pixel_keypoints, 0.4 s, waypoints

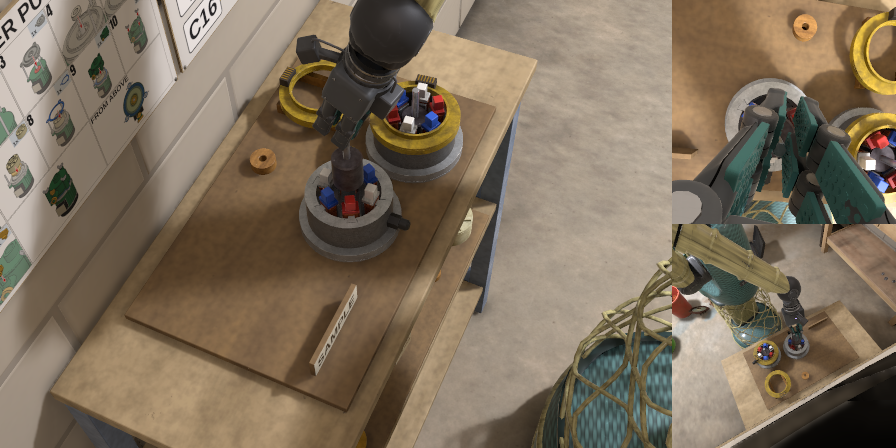R 2 -127 1171, -24 37 89, 57 -69 44, 10. Camera 1105, -5 -57 -82

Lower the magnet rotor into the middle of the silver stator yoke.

R526299518496378517506359515
